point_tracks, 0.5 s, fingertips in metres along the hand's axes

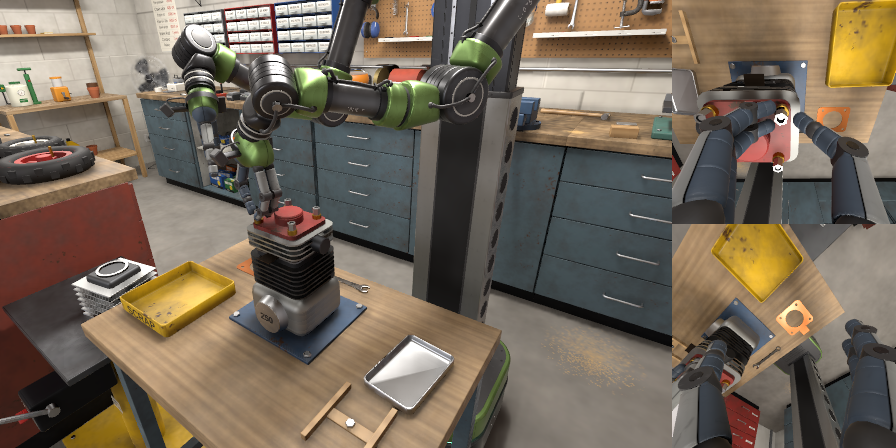R -273 -141 859, 4 90 44, -28 -41 87, 126, tips 0 -75 146, 12 74 147, -12 74 147. L -151 -28 742, 0 92 39, -73 -27 63, 19, tips 0 19 145, 12 -17 146, -12 -17 146. Base. Camera 549, -4 -90 -44
0: (202.0, 103.5, 0.806)
1: (212.4, 168.9, 0.795)
2: (211.7, 151.2, 0.922)
3 thumb: (0.000, -0.075, 0.146)
4 index: (0.012, 0.074, 0.147)
5 middle: (-0.012, 0.074, 0.147)
10: (251.1, 145.7, 0.696)
11: (250.4, 205.8, 0.755)
12: (262.5, 210.7, 0.730)
13 thumb: (0.000, 0.019, 0.145)
14 index: (0.012, -0.017, 0.146)
15 middle: (-0.012, -0.017, 0.146)
base: (0.000, 0.000, 0.000)

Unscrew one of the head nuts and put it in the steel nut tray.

0: (202.1, 103.3, 0.806)
1: (212.4, 168.8, 0.795)
2: (211.8, 151.1, 0.922)
10: (257.8, 146.3, 0.691)
11: (259.5, 203.7, 0.761)
12: (255.7, 211.8, 0.726)
13 thumb: (0.000, 0.020, 0.145)
14 index: (0.012, -0.018, 0.147)
15 middle: (-0.012, -0.017, 0.147)
